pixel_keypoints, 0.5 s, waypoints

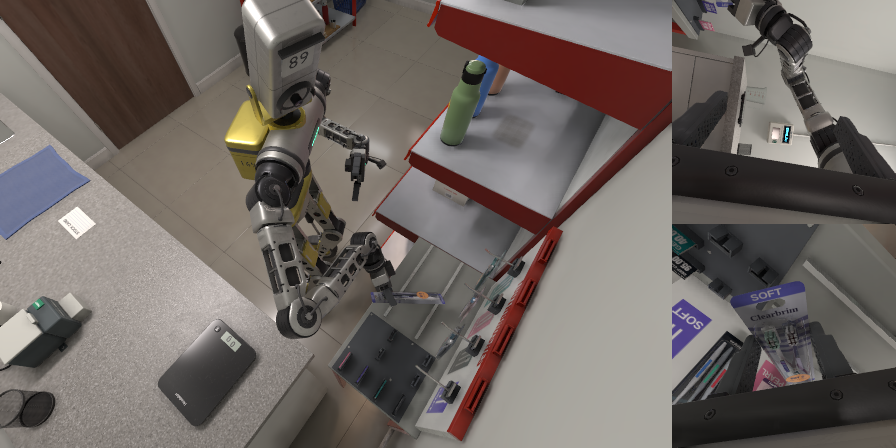R 168 221 994, 43 81 41, -4 -43 90, 50. L 64 -127 1065, -14 79 -60, -4 -61 -79, 110. Base. Camera 1843, -5 -51 -86

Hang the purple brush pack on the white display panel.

R533569478557620466545613459 L522405500 B500500500
